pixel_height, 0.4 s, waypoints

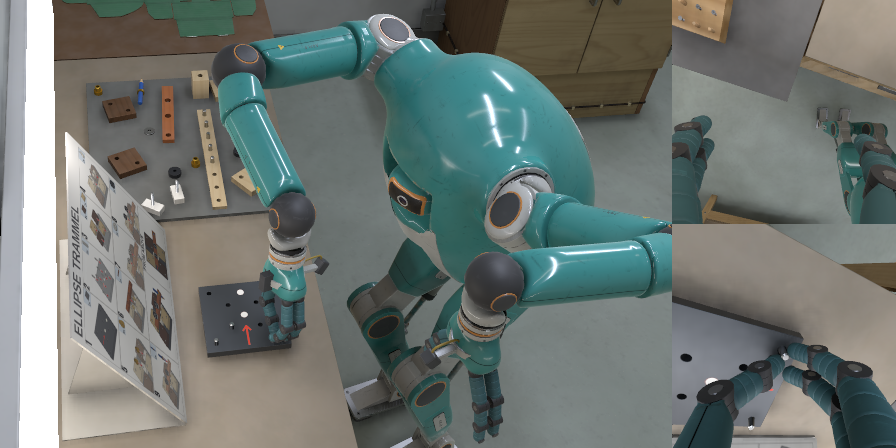R 21 1304 959, -4 97 -25, 58 -18 -79, 0, tips 0 -8 146, 12 11 148, -12 6 146. L 274 1101 729, 0 100 0, -46 0 89, 126, tips 0 75 145, 12 -74 147, -12 -74 147. Base. Camera 1339, 7 73 68, 100 -9 0

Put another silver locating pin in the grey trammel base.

R276330035500500500518t500488500i500506499m500509501 L457387238 B500499500
